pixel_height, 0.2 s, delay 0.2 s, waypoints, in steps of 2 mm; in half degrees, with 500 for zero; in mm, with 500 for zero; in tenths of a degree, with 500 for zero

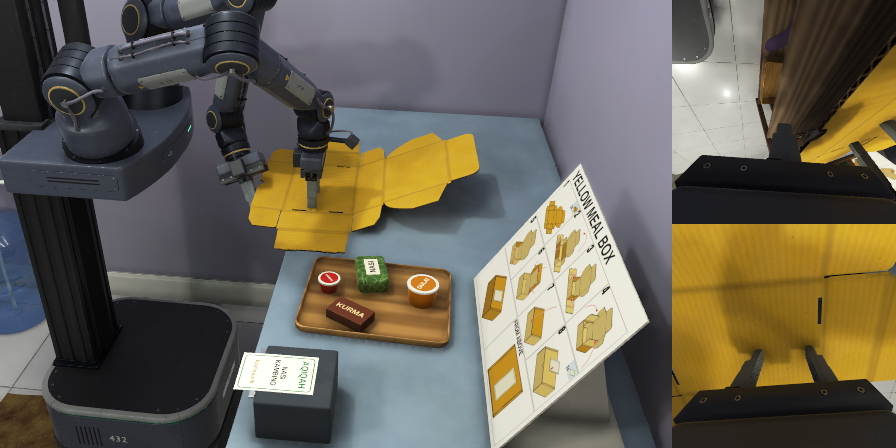R -39 778 1372, 0 100 0, -7 0 -100, 60. L -177 820 1388, 34 78 -53, 93 -37 4, 0. Base. Camera 1593, 1 53 85, 100 -2 0

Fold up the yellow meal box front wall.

R313196405500500500500 L256188411500499497500 B500500500
